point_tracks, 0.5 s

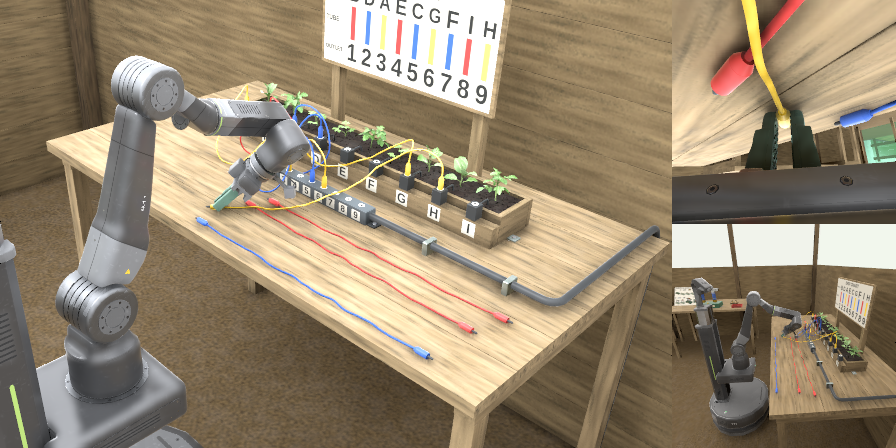R -267 -48 1764, -73 58 36, -4 50 -87, 11. Base. Camera 866, 4 -87 -50
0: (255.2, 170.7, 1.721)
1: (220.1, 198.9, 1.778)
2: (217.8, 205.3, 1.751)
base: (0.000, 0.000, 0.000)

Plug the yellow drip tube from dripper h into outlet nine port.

0: (257.9, 158.2, 1.704)
1: (224.6, 190.5, 1.759)
2: (223.5, 194.8, 1.742)
